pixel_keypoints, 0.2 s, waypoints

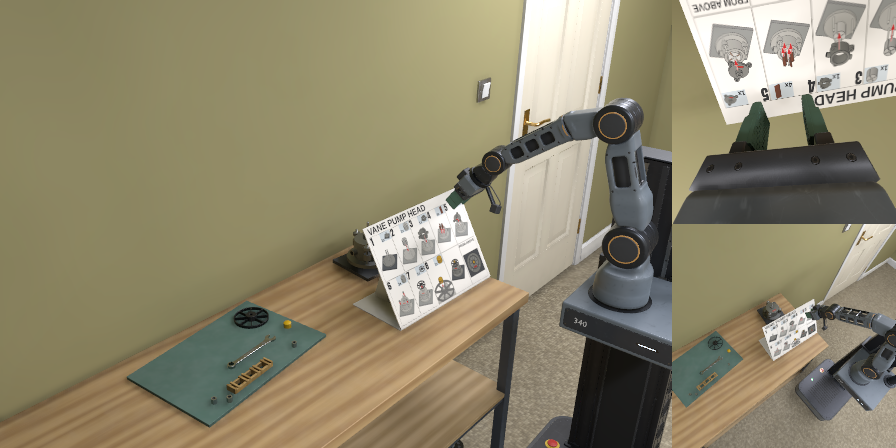R 357 -72 2010, -48 55 68, -65 29 -70, 42. Base. Camera 1097, -2 -90 -43

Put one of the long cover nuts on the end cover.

R645426500625458500614466500 B504500497
